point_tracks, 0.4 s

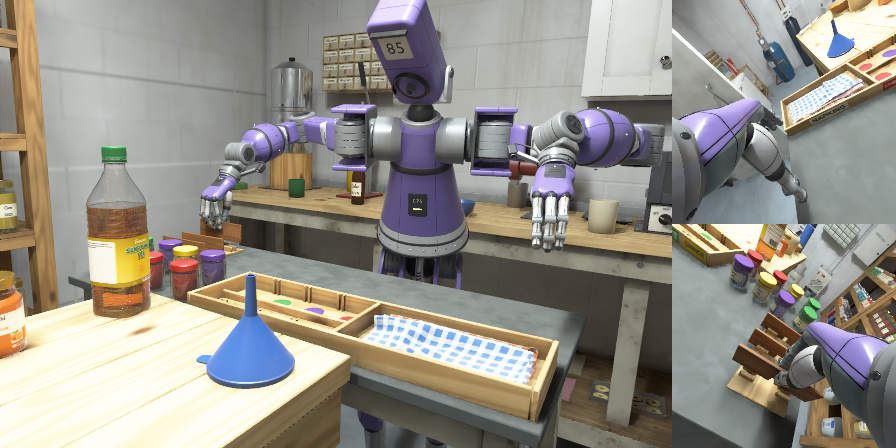R -328 3 1346, -3 98 19, -52 15 -84, 0, tips 16 38 125, 23 52 126, 4 53 125, -13 53 121. L 360 27 842, -6 99 10, 39 -7 92, 96, tips 15 12 123, 21 -106 124, 4 -106 125, -12 -107 121. Base. Camera 333, 3 -98 -18
0: (217.6, 181.4, 1.323)
1: (221.0, 223.4, 1.354)
2: (215.9, 224.5, 1.337)
3: (0.016, 0.038, 0.125)
4: (0.023, 0.052, 0.126)
5: (0.004, 0.053, 0.125)
6: (-0.013, 0.053, 0.121)
10: (546.2, 170.2, 0.830)
11: (539.1, 235.5, 0.896)
12: (539.6, 242.1, 0.789)
13: (0.015, 0.012, 0.123)
14: (0.021, -0.106, 0.124)
15: (0.004, -0.106, 0.125)
16: (-0.012, -0.107, 0.121)
base: (0.000, 0.000, 0.000)

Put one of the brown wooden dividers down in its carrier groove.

0: (217.5, 180.7, 1.323)
1: (221.0, 222.7, 1.354)
2: (215.8, 223.8, 1.337)
3: (0.018, 0.063, 0.115)
4: (0.020, 0.038, 0.121)
5: (0.004, 0.050, 0.124)
6: (-0.012, 0.050, 0.121)
10: (546.2, 170.2, 0.830)
11: (539.0, 235.5, 0.896)
12: (539.6, 242.2, 0.789)
15: (0.004, -0.107, 0.125)
